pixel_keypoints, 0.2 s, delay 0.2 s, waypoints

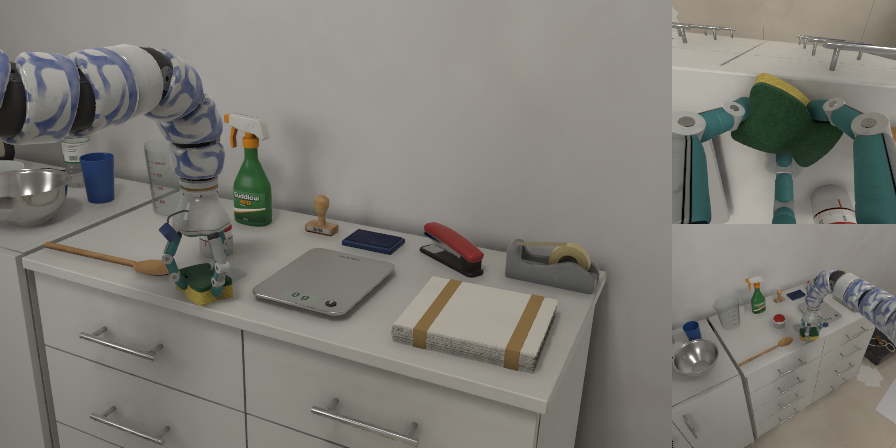R -216 91 1216, -1 94 35, -61 -29 74, 53, tips 0 -39 147, 28 16 147, -28 16 147. Camera 541, 1 -94 -35

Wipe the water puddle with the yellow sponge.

R378471524390580529374563518t500505500i493496498m507496499
